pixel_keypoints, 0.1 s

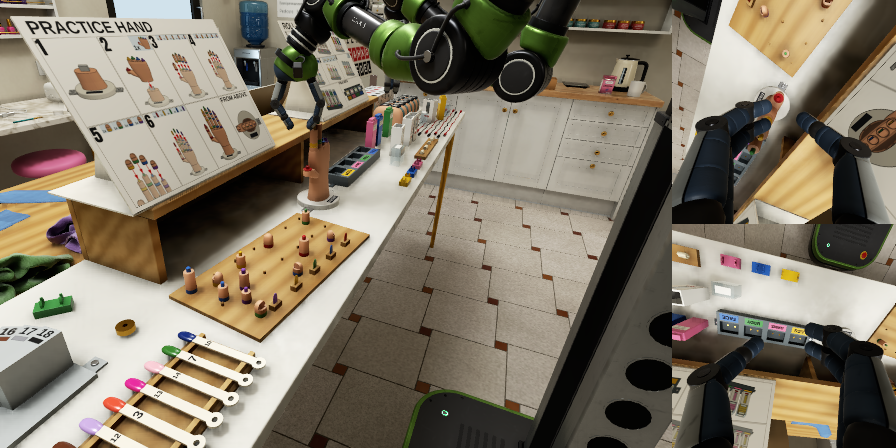R 150 -378 1082, -3 89 46, -10 45 -89, 45, tips 0 -31 146, 12 31 147, -12 31 147. L -79 -224 872, 3 89 45, -100 5 -3, 27, tips 0 23 146, 12 -22 147, -12 -22 146. Base. Camera 433, 4 -89 -46

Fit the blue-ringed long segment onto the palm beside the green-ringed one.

R558219500554289497554295503t500500500i500500500m500500500 L443277447437369448460367453t500500500m500499500
